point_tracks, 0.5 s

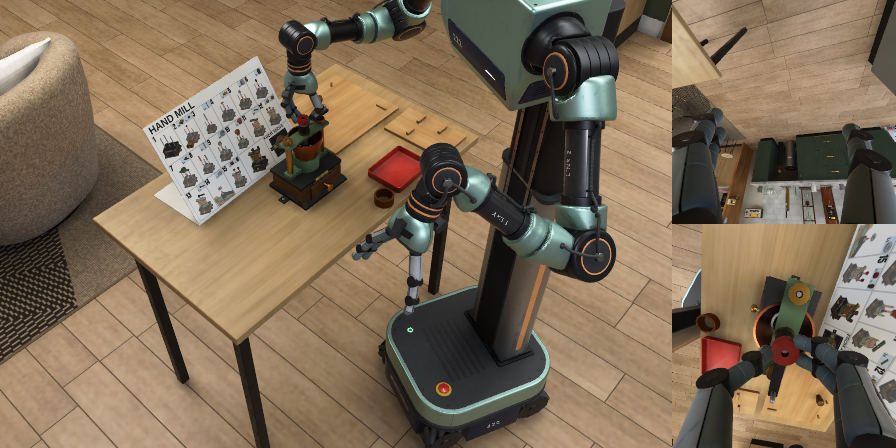R -86 -282 1838, 3 69 73, -91 -27 30, 22, tips 0 -20 145, 12 18 146, -12 20 146. L 88 98 1239, -36 79 49, 52 61 -59, 126, tips 0 75 145, 12 -74 147, -12 -74 147. Base. Camera 1382, -2 -69 -73
0: (299.5, 78.1, 1.751)
1: (309.7, 118.0, 1.832)
2: (295.3, 114.4, 1.845)
3: (0.000, -0.020, 0.145)
4: (0.012, 0.018, 0.146)
5: (-0.012, 0.020, 0.146)
10: (412.5, 224.9, 1.180)
11: (408.4, 306.1, 1.196)
12: (361.9, 252.1, 1.283)
13: (0.000, 0.075, 0.145)
14: (0.012, -0.074, 0.147)
15: (-0.012, -0.074, 0.147)
base: (0.000, 0.000, 0.000)

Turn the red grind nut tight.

0: (299.5, 78.0, 1.752)
1: (302.0, 119.3, 1.829)
2: (302.2, 113.0, 1.848)
3: (0.000, -0.007, 0.140)
4: (0.012, 0.010, 0.144)
5: (-0.012, 0.010, 0.144)
10: (412.4, 225.0, 1.180)
11: (408.3, 306.2, 1.196)
12: (361.9, 252.2, 1.283)
